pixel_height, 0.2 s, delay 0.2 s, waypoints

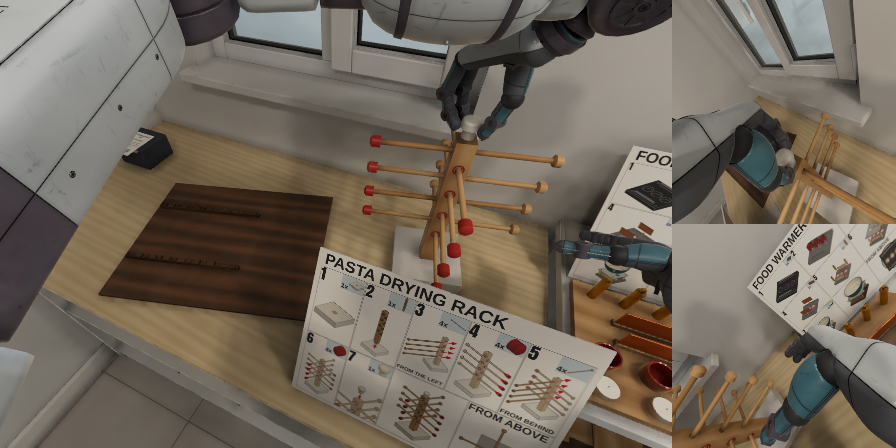R 424 449 359, -65 38 66, 75 46 48, 119, tips 22 -13 152, 30 130 154, 6 130 155. L 225 288 486, 1 100 2, 65 1 -76, 27, tips 21 -34 153, 34 -82 155, 9 -81 155. Base. Head 17 48. Camera 686, 0 74 67, 100 0 0

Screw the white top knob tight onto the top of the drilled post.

R578243237500500500499t500500500i500500500m500500500 L471121399501498501485t502490497i499506498m500504498 B500500500 E499500
